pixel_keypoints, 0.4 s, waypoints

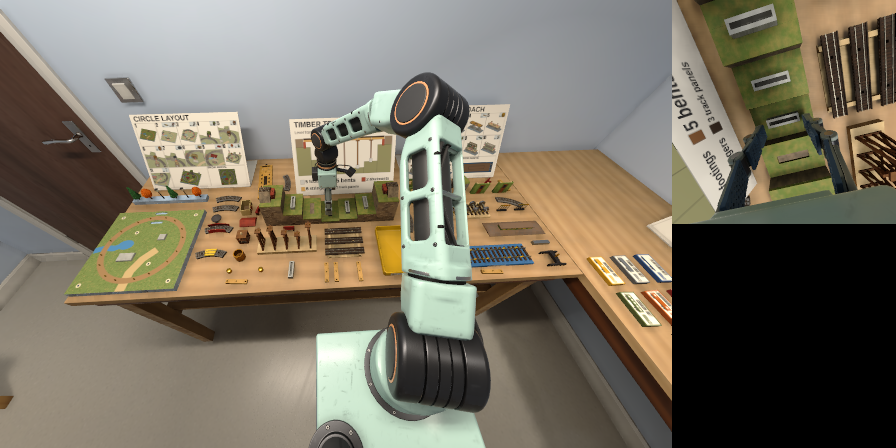R -30 -81 873, 0 62 79, 6 79 -62, 65. Base. Camera 699, 0 -61 -79

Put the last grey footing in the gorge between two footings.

R483413380485441401486470386 B500500500
